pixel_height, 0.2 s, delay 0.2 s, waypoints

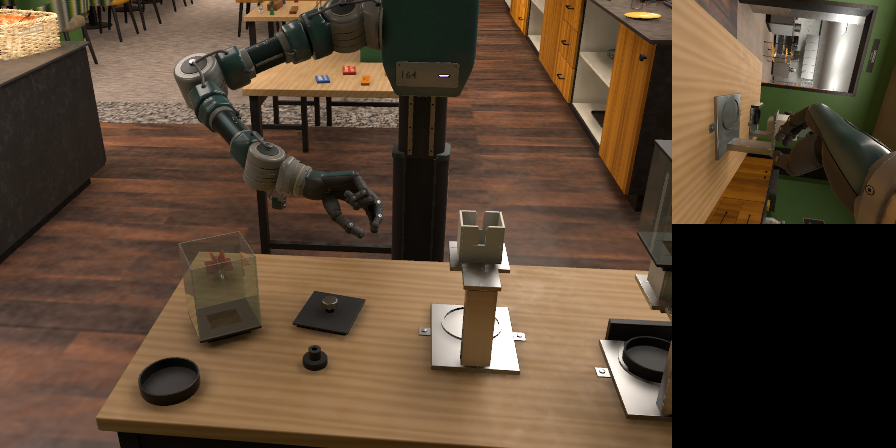R 45 553 1089, 51 51 -69, 86 -20 48, 14, tips 15 31 124, 24 60 125, 7 60 125, -10 40 66, -21 39 59. Base. Camera 749, -1 45 89, 100 2 0

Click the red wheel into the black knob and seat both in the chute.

R342231176522548495495t500504499i500499500m500497499r500500500l500500500 B500500500
